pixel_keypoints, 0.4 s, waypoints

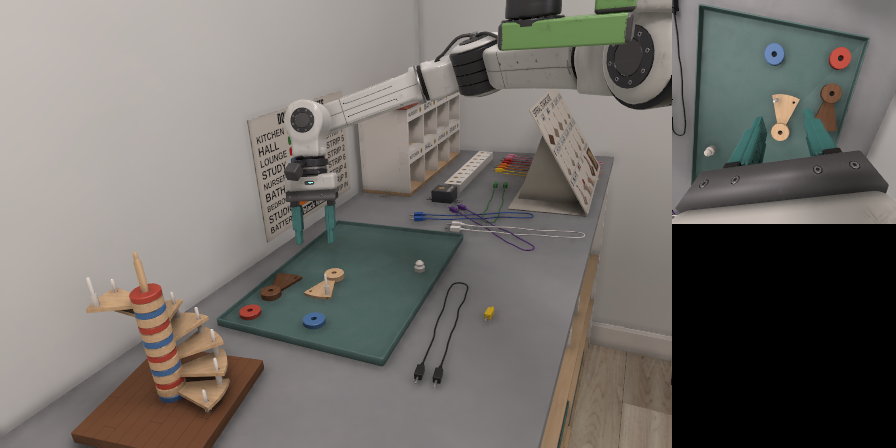R -40 25 966, 6 99 13, -99 4 13, 52. Base. Camera 509, -10 -92 -38

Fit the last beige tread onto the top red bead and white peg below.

R488447541511532547476535544 B500500500
